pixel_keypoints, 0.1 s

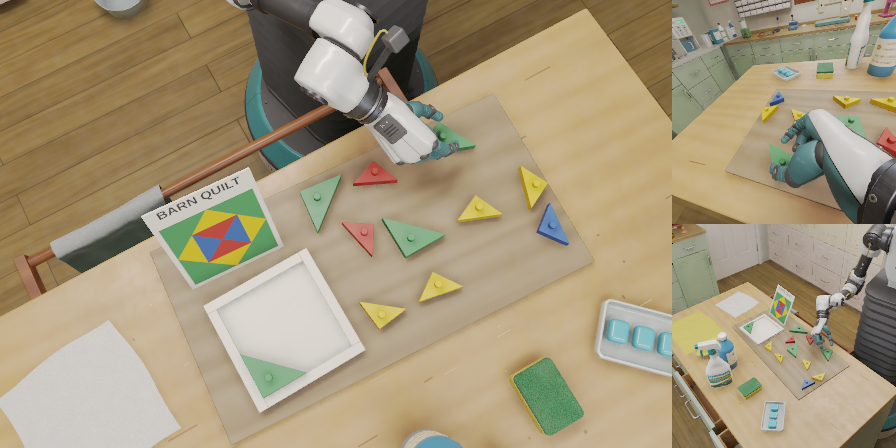R 167 -144 972, 64 -12 76, 44 87 -22, 22, tips 15 21 125, 15 73 126, 7 43 74, -10 40 66, -21 39 60. Base. Camera 1850, 0 -25 -97

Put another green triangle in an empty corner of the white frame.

R564364509601349507611376509t500506500i500493500m500500500r500501499l500500500 B500500500
